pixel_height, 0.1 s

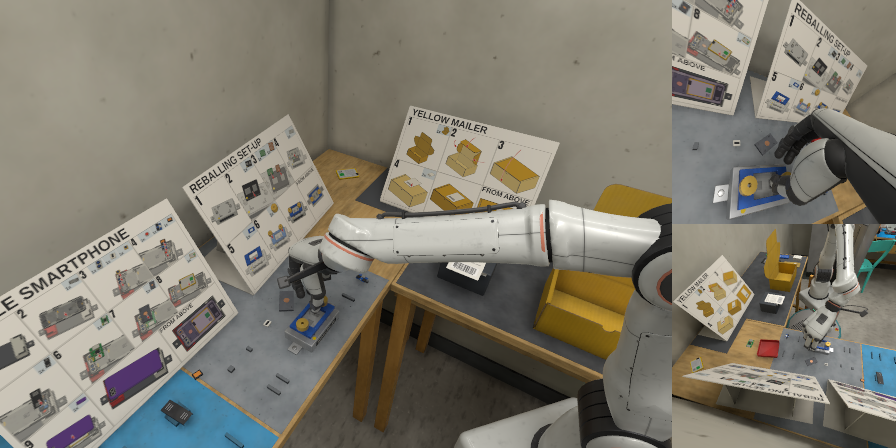R -42 686 587, 1 100 -1, -44 1 90, 29, tips 21 40 177, 33 90 178, 9 91 178, -14 57 93, -30 55 84. Camera 752, 1 63 77, 100 -2 0

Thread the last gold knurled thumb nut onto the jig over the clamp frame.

R309302065500500500497t502503500i500500500m500500500r500500499l500500500
